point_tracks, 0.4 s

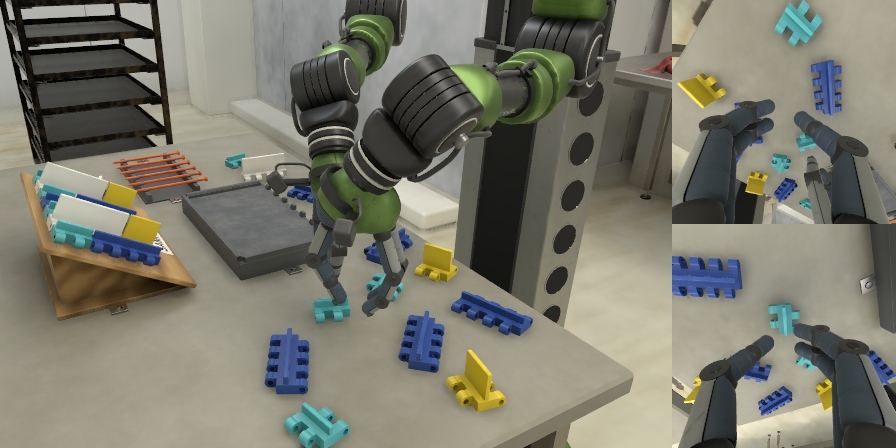R -5 48 822, -1 91 42, -16 -42 89, 22, tips 0 -20 146, 12 19 147, -12 19 147. L 23 81 689, -1 90 43, -95 -14 27, 21, tips 0 20 146, 12 -18 146, -12 -18 146. Base. Camera 482, 1 -91 -42
0: (332.1, 175.7, 0.771)
1: (333.5, 265.5, 0.804)
2: (328.7, 251.2, 0.841)
3: (0.000, -0.020, 0.146)
4: (0.012, 0.019, 0.147)
5: (-0.012, 0.019, 0.147)
10: (357.4, 196.8, 0.638)
11: (337.7, 290.6, 0.694)
12: (372.4, 296.7, 0.683)
13: (0.000, 0.020, 0.146)
14: (0.012, -0.018, 0.146)
15: (-0.012, -0.018, 0.146)
base: (0.000, 0.000, 0.000)

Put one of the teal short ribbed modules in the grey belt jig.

0: (329.4, 180.4, 0.775)
1: (331.0, 269.6, 0.807)
2: (326.4, 255.0, 0.845)
10: (355.2, 197.7, 0.637)
11: (335.7, 291.4, 0.694)
12: (370.7, 297.5, 0.683)
14: (0.012, -0.019, 0.147)
15: (-0.012, -0.019, 0.147)
